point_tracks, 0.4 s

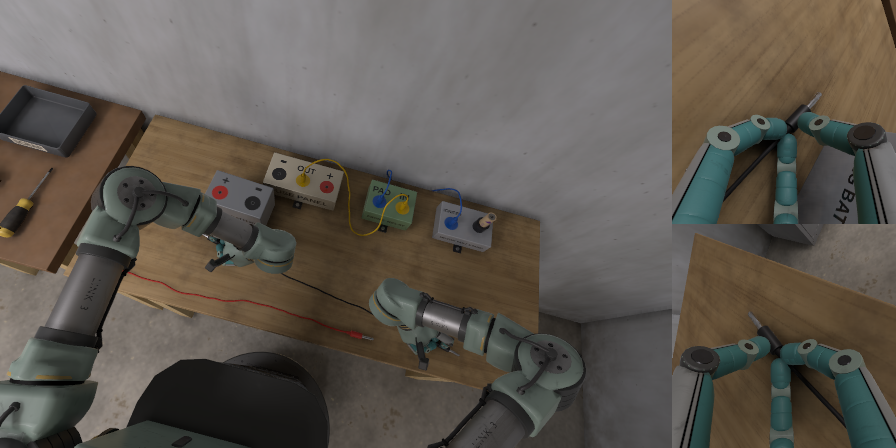R 241 288 872, 54 55 64, -75 -4 66, 9, tips 0 -23 146, 8 1 142, -7 1 142. L -290 50 905, -70 -2 72, -57 -58 -58, 10, tips 0 23 147, 8 -1 144, -8 -1 144. Base. Camera 898, 11 -38 -92
0: (414.0, 322.2, 0.796)
1: (439.0, 342.2, 0.862)
2: (427.9, 339.1, 0.882)
3: (0.000, -0.023, 0.146)
4: (0.008, 0.001, 0.142)
5: (-0.007, 0.001, 0.142)
10: (245.2, 246.0, 0.819)
11: (216.3, 239.4, 0.896)
12: (225.3, 245.9, 0.913)
13: (0.000, 0.023, 0.147)
14: (0.008, -0.001, 0.144)
15: (-0.008, -0.001, 0.144)
base: (0.000, 0.000, 0.000)

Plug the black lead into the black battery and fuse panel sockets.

0: (413.9, 318.0, 0.781)
1: (437.4, 337.9, 0.851)
2: (427.4, 335.1, 0.868)
4: (-0.005, 0.000, 0.136)
5: (0.005, 0.000, 0.136)
10: (244.4, 243.3, 0.807)
11: (216.5, 237.9, 0.887)
12: (224.8, 243.7, 0.902)
14: (-0.005, 0.000, 0.137)
15: (0.006, 0.000, 0.137)
